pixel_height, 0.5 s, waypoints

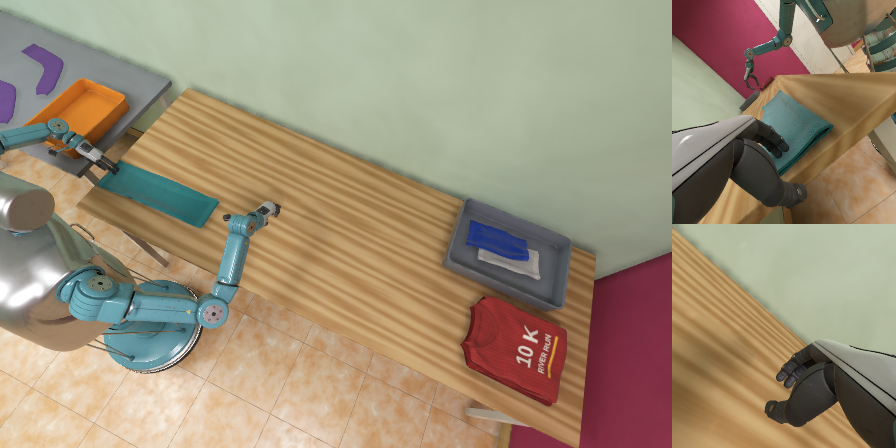R -163 1173 589, 8 99 12, 54 -15 83, 31, tips 15 24 124, 21 70 126, 4 70 125. L -889 1284 853, 24 97 -10, -89 26 38, 52, tips 15 -14 124, 21 -82 125, 4 -82 126. Base. Camera 1296, 7 90 44, 100 -8 0

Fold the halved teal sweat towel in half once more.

R269217122500500500501t500501500i500501500m500499500 L104167010494500486485t500495500i500509500m500510500 B500500500
